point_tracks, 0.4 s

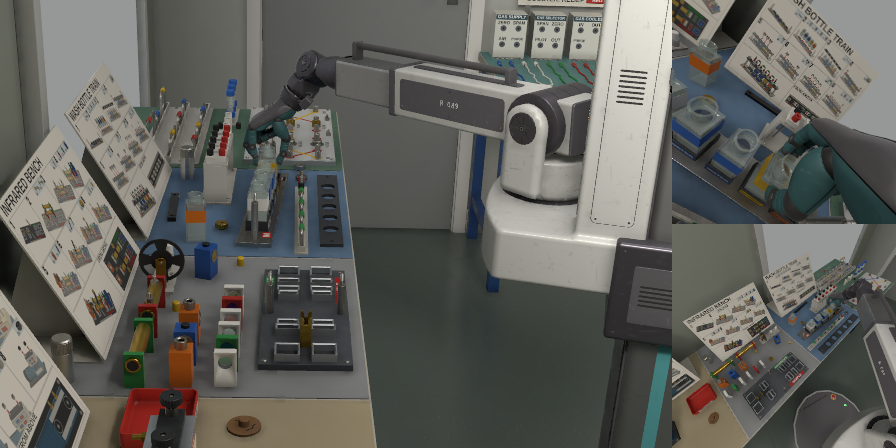R -155 -146 2310, 0 93 37, -100 -2 4, 35, tips 15 20 122, 24 69 123, 6 70 123, -8 28 65, -17 31 57. Base. Camera 849, 3 -92 -38
0: (264.0, 105.1, 2.266)
1: (277.6, 157.7, 2.309)
2: (253.2, 157.3, 2.311)
3: (0.015, 0.020, 0.122)
4: (0.024, 0.069, 0.123)
5: (0.006, 0.070, 0.123)
6: (-0.008, 0.028, 0.065)
7: (-0.017, 0.031, 0.057)
base: (0.000, 0.000, 0.000)

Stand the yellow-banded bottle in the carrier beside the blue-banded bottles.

0: (264.1, 110.6, 2.271)
1: (275.9, 162.9, 2.314)
2: (255.3, 162.7, 2.316)
3: (0.015, 0.021, 0.122)
4: (0.024, 0.070, 0.123)
5: (0.006, 0.071, 0.123)
6: (-0.008, 0.028, 0.063)
7: (-0.016, 0.031, 0.058)
